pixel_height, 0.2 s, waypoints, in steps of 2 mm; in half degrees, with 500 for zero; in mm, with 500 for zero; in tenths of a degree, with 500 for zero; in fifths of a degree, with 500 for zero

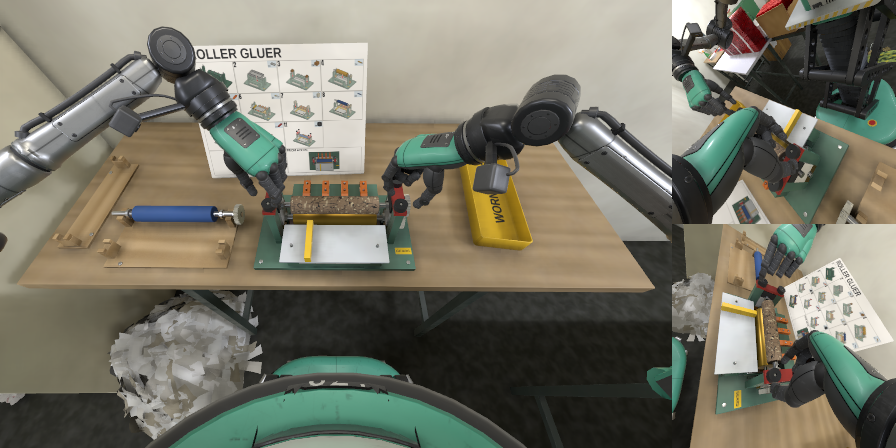R 123 351 292, -1 100 1, -85 -1 53, 21, tips 15 22 124, 15 72 125, 6 44 74, -10 40 66, -21 39 59. L -130 352 293, 0 100 0, -85 0 52, 21, tips 15 -21 125, 15 -72 125, 6 -43 74, -10 -40 66, -22 -39 60. Base. Head 0 50. Camera 1299, 0 83 55, 100 0 0

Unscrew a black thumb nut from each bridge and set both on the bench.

R403197471500500500499t500500500i500500500m500500500r500500500l500500500 L263196471500500500499t500500500i500499500m500500500r500500500l500500500 B500500500
